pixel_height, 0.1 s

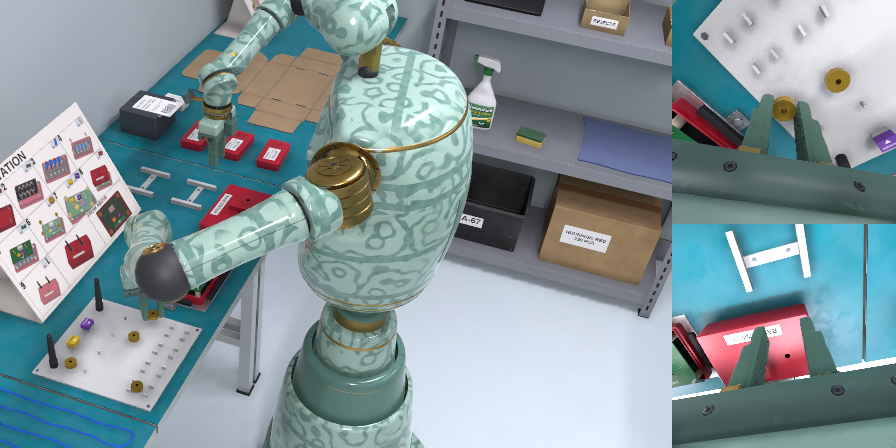R -183 1096 1646, 0 100 1, 31 -1 95, 32. L -261 1191 1199, 0 100 0, -93 0 -36, 22. Base. Camera 1226, 6 61 79, 100 -10 0

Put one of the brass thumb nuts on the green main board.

R216156130 L165291055500468500489 B500500500
